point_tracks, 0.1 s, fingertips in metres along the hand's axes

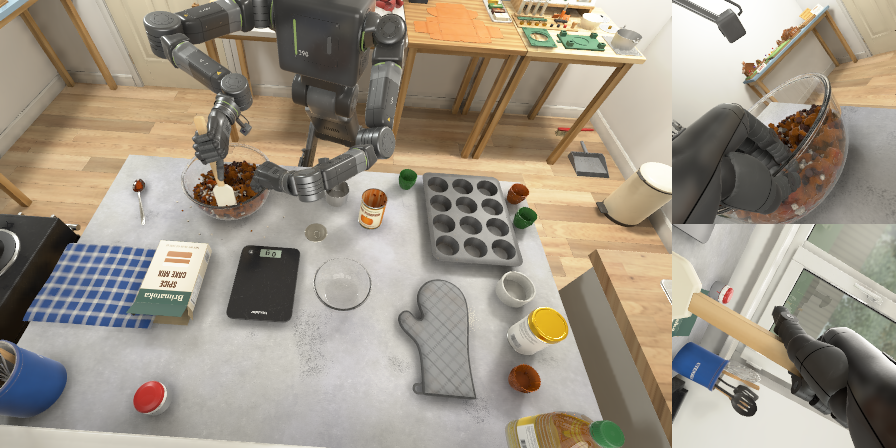R -352 -148 796, -82 55 -16, 56 71 -43, 0, tips 64 97 77, 22 43 57, 5 44 53, -13 42 47, -29 39 44. L -207 -118 1003, -38 31 87, 72 69 7, 0, tips 16 -39 124, 20 -54 125, 3 -49 125, -12 -47 122, -27 -53 109. Base. Camera 865, 4 -57 -82
0: (230.6, 134.9, 0.815)
1: (185.2, 158.1, 0.801)
2: (188.4, 163.4, 0.792)
3 thumb: (0.064, 0.097, 0.077)
4 index: (0.022, 0.043, 0.057)
5 middle: (0.005, 0.044, 0.053)
6 ring: (-0.013, 0.042, 0.047)
7 little: (-0.029, 0.039, 0.044)
10: (275.0, 165.2, 0.899)
11: (268.5, 186.1, 1.004)
12: (263.6, 181.4, 1.002)
13 thumb: (0.016, -0.039, 0.124)
14 index: (0.020, -0.054, 0.125)
15 middle: (0.003, -0.049, 0.125)
16 ring: (-0.012, -0.047, 0.122)
17 little: (-0.027, -0.053, 0.109)
base: (0.000, 0.000, 0.000)

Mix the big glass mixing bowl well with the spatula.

0: (234.3, 147.4, 0.860)
1: (191.5, 169.7, 0.844)
2: (194.6, 174.7, 0.836)
3 thumb: (0.064, 0.095, 0.079)
4 index: (0.023, 0.045, 0.056)
5 middle: (0.006, 0.047, 0.053)
6 ring: (-0.012, 0.043, 0.047)
7 little: (-0.028, 0.040, 0.043)
10: (274.6, 164.8, 0.898)
11: (268.1, 185.6, 1.004)
12: (263.2, 181.0, 1.002)
13 thumb: (0.012, -0.073, 0.105)
14 index: (0.020, -0.031, 0.113)
15 middle: (0.005, -0.041, 0.120)
16 ring: (-0.012, -0.045, 0.121)
17 little: (-0.027, -0.052, 0.109)
